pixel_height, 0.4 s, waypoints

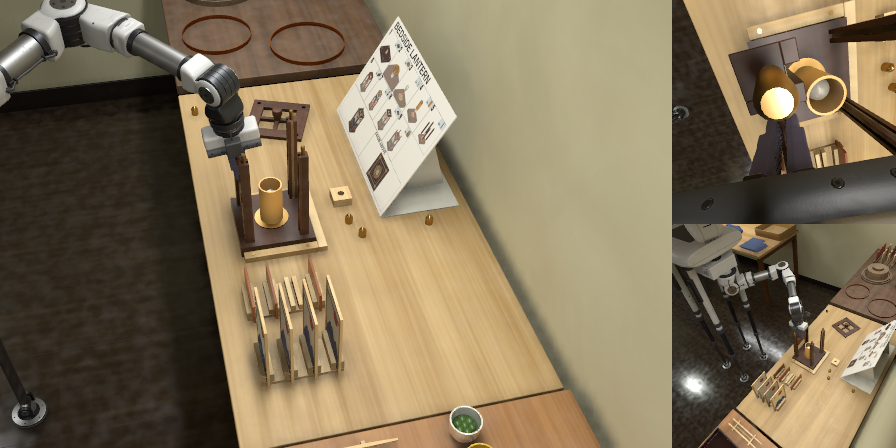R -175 1102 1275, 13 99 2, 96 -14 23, 7. Base. Camera 1275, 2 70 71, 100 -2 0

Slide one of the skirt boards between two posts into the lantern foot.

R243198095500500499501 B500500500
